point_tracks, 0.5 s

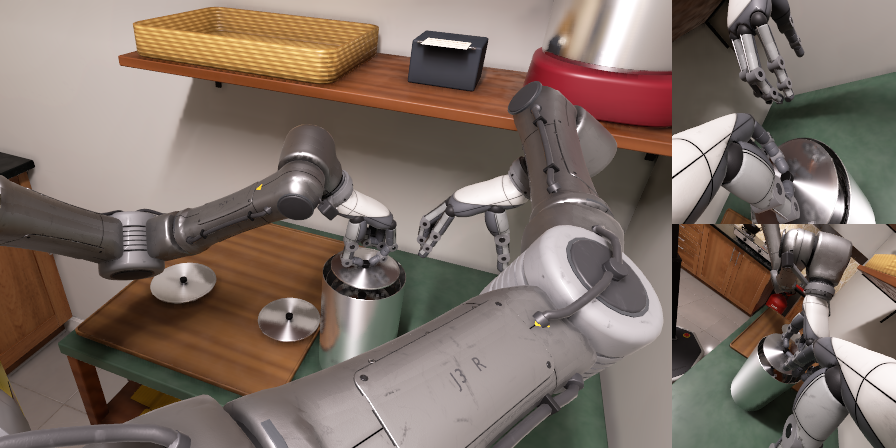R 202 53 760, -5 85 52, -93 -23 30, 104, tips 9 -10 133, 25 113 135, 6 113 135, -12 113 131. L 54 69 836, -6 85 52, -94 13 -32, 4, tips 17 -35 122, 20 -61 123, 7 -49 67, -11 -46 60. Base. Camera 733, 5 -85 -52
0: (477.4, 188.9, 0.698)
1: (502.3, 266.4, 0.742)
2: (423.9, 246.6, 0.779)
3: (0.009, -0.010, 0.133)
4: (0.025, 0.113, 0.135)
5: (0.006, 0.113, 0.135)
6: (-0.012, 0.113, 0.131)
10: (372.5, 202.5, 0.773)
11: (359.4, 263.8, 0.832)
12: (372.0, 261.6, 0.839)
13: (0.017, -0.035, 0.122)
14: (0.020, -0.061, 0.123)
15: (0.007, -0.049, 0.067)
16: (-0.011, -0.046, 0.060)
base: (0.000, 0.000, 0.000)

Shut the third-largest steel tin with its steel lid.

0: (477.5, 188.9, 0.698)
1: (502.2, 266.5, 0.742)
2: (424.0, 246.7, 0.778)
4: (0.025, 0.112, 0.135)
5: (0.007, 0.114, 0.135)
6: (-0.012, 0.114, 0.131)
10: (372.7, 201.3, 0.779)
11: (361.3, 261.9, 0.839)
12: (371.8, 260.0, 0.845)
13: (0.018, -0.048, 0.118)
14: (0.022, -0.048, 0.116)
15: (0.007, -0.048, 0.068)
